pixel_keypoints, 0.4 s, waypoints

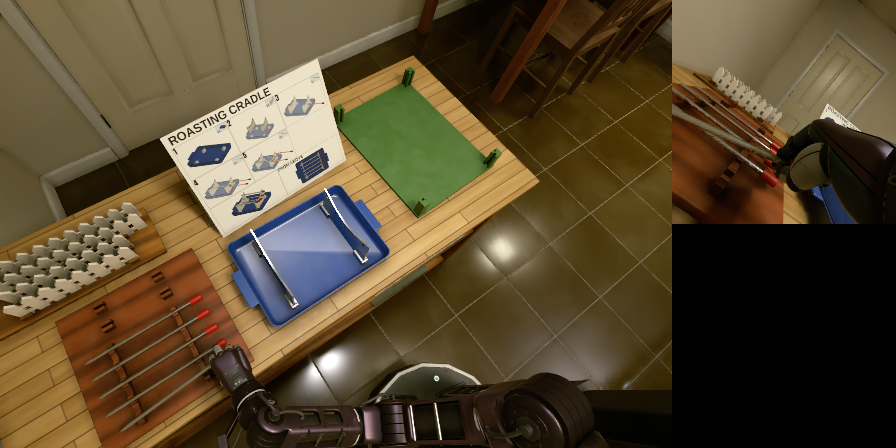R -249 287 778, -43 2 90, -45 -87 -19, 0, tips 13 38 102, 19 43 104, 5 44 103, -8 34 51, -17 34 47. Base. Camera 1695, 6 -42 -91

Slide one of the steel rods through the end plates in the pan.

R419666479406643480402632478t502506497i500496498m500496500r500500503l500499503 B500500500
